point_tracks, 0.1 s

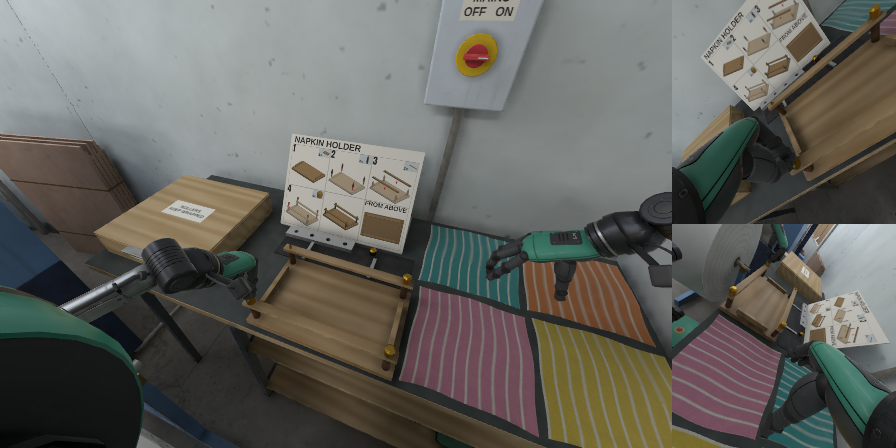R 366 117 523, 2 76 65, -89 -29 36, 96, tips 15 -12 123, 21 106 124, 4 106 125, -13 107 122, -28 104 102. L -190 149 584, -2 76 65, -37 60 -71, 0, tips 15 -40 125, 23 -48 125, 6 -48 124, -10 -41 60, -21 -40 55. Base. Head 22 38. Camera 602, -2 -76 -65
0: (555.5, 238.7, 0.444)
1: (558.8, 294.5, 0.502)
2: (490.7, 272.5, 0.543)
3: (0.015, -0.012, 0.123)
4: (0.021, 0.106, 0.124)
5: (0.004, 0.106, 0.125)
6: (-0.013, 0.107, 0.122)
7: (-0.028, 0.104, 0.102)
10: (235.3, 253.7, 0.506)
11: (244.8, 295.2, 0.577)
12: (250.4, 288.0, 0.591)
13: (0.015, -0.040, 0.125)
14: (0.023, -0.048, 0.125)
15: (0.006, -0.048, 0.124)
16: (-0.010, -0.041, 0.060)
17: (-0.021, -0.040, 0.055)
base: (0.000, 0.000, 0.000)
head: (0.384, 0.663)

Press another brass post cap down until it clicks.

0: (555.3, 238.4, 0.444)
1: (558.6, 294.3, 0.502)
2: (490.6, 272.3, 0.544)
10: (234.2, 252.9, 0.504)
11: (244.0, 294.8, 0.575)
12: (249.5, 287.6, 0.589)
13: (0.016, -0.047, 0.122)
14: (0.023, -0.047, 0.124)
16: (-0.010, -0.041, 0.061)
head: (0.387, 0.660)
